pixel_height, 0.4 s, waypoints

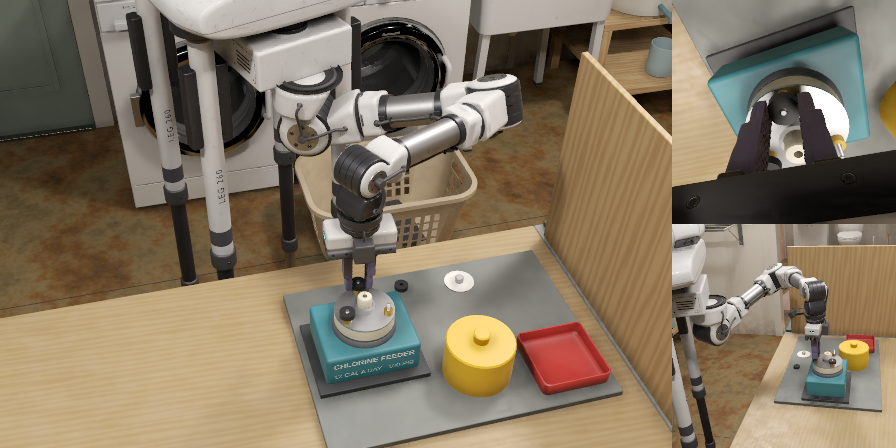R 34 962 990, -1 100 -1, 99 1 17, 23. Base. Camera 1110, 0 65 76, 100 0 0

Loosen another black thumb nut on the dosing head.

R358280149501398501487 B500500500
